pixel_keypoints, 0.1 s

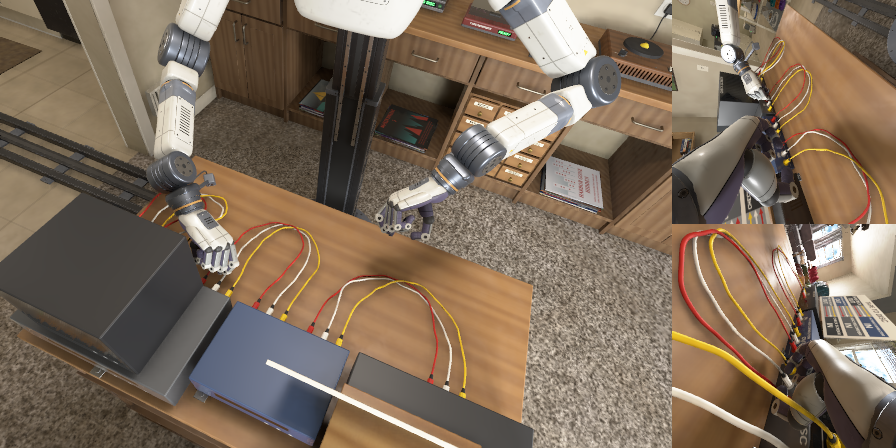R -267 103 811, -21 92 34, 93 30 -24, 9, tips 18 31 106, 17 67 109, 7 43 74, -10 40 66, -22 39 60. L 132 31 765, -11 94 34, 98 15 -12, 18, tips 16 -24 107, 17 -70 108, 6 -44 75, -10 -40 66, -22 -39 59. Camera 1572, 10 -60 -79

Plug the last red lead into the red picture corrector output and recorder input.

R390471482380548482388554483t500500500i501496499m500500500r500500500l500500500 L574436500571523500556519499t500500500i500500500m500500499r500500500l500500500
